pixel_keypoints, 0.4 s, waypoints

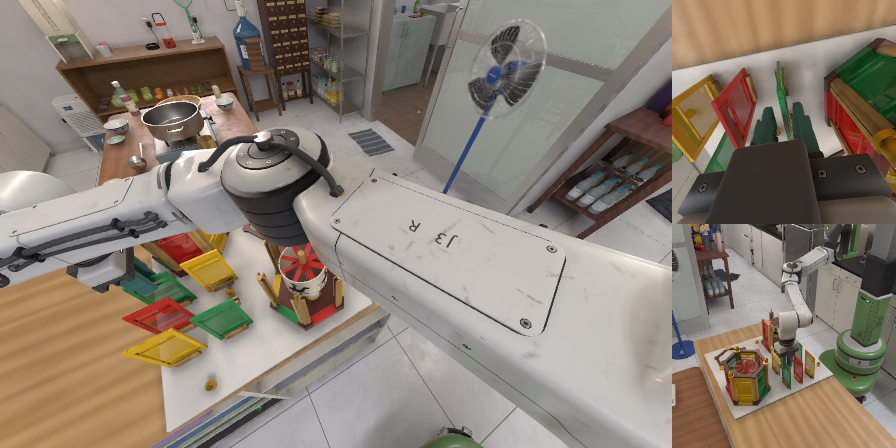R -390 119 460, 0 62 78, -51 -67 53, 22. Base. Camera 1409, 0 -62 -78

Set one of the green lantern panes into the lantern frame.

R262538501311592512310579488 B500500500
